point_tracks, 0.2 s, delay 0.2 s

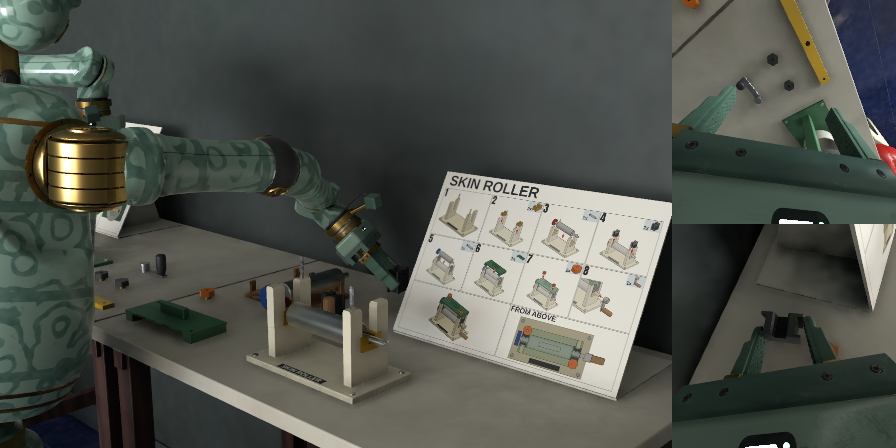R 110 102 1674, 70 72 -1, -25 23 -94, 46. L -474 -97 1794, 2 97 22, -100 2 1, 110. Base. Camera 547, -1 -97 -23
0: (349.1, 231.5, 1.676)
1: (397.1, 272.6, 1.705)
2: (390.4, 282.6, 1.643)
10: (93.6, 114.8, 1.767)
11: (66.1, 175.4, 1.795)
12: (130.8, 174.1, 1.793)
base: (0.000, 0.000, 0.000)

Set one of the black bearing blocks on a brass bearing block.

0: (328.2, 219.4, 1.660)
1: (376.4, 262.0, 1.684)
2: (369.7, 270.2, 1.631)
10: (93.5, 114.7, 1.767)
11: (66.1, 175.3, 1.794)
12: (130.7, 174.0, 1.792)
